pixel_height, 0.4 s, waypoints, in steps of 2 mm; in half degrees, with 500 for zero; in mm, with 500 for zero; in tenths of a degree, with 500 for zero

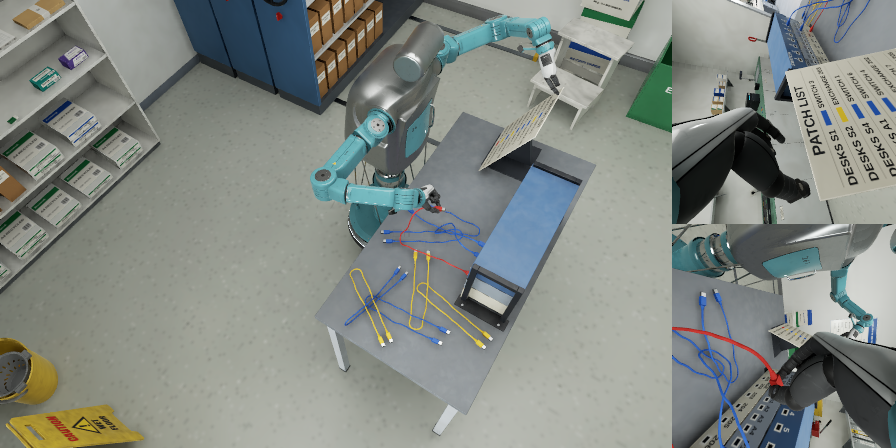R 243 1449 937, 58 80 -18, 30 0 95, 4, tips 16 33 123, 17 58 124, 6 45 62. L 734 1345 1408, 56 82 -6, 11 0 99, 46, tips 15 -5 124, 15 -88 126, 6 -44 74. Base. Camera 2526, -7 85 52, 100 9 0

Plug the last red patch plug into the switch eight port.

R445226529501531500496t501512497i501488496m500500500 L554083590500500500499i500501500m500500500 B500500500
